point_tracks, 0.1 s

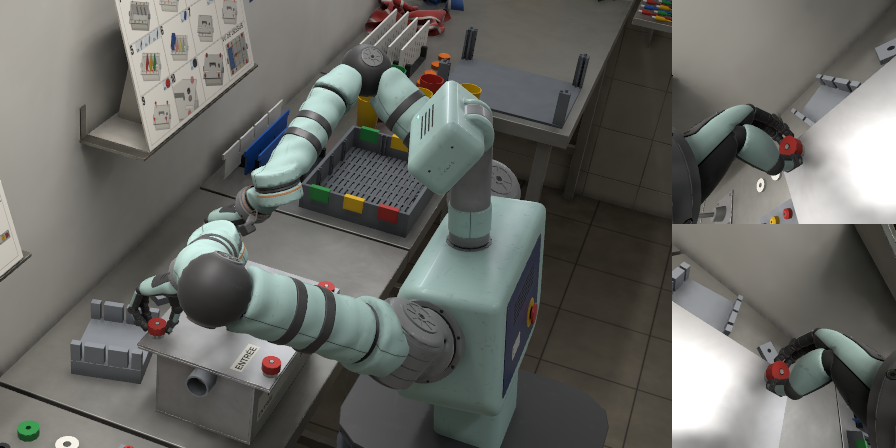R -202 54 1957, -10 85 52, -83 -36 42, 22, tips 12 21 104, 20 55 105, 6 56 105. L -282 159 1772, -11 85 52, 95 24 -19, 22, tips 13 -21 104, 20 -56 105, 5 -56 105. Base. Camera 1256, 11 -84 -53
0: (223.2, 194.5, 1.894)
1: (229.0, 258.1, 1.948)
2: (210.3, 249.2, 1.966)
3: (0.012, 0.021, 0.104)
4: (0.020, 0.055, 0.105)
5: (0.006, 0.056, 0.105)
10: (158.7, 260.4, 1.709)
11: (168.8, 326.7, 1.768)
12: (144.4, 320.0, 1.776)
13: (0.013, -0.021, 0.104)
14: (0.020, -0.056, 0.105)
15: (0.005, -0.056, 0.105)
base: (0.000, 0.000, 0.000)

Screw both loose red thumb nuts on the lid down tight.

0: (224.0, 194.8, 1.893)
1: (223.4, 257.8, 1.946)
2: (216.3, 249.6, 1.966)
3: (0.012, 0.023, 0.104)
4: (0.021, 0.055, 0.105)
5: (0.006, 0.055, 0.105)
10: (158.5, 261.4, 1.708)
11: (162.8, 328.0, 1.765)
12: (151.0, 319.9, 1.779)
13: (0.013, -0.022, 0.104)
14: (0.020, -0.055, 0.105)
15: (0.005, -0.055, 0.105)
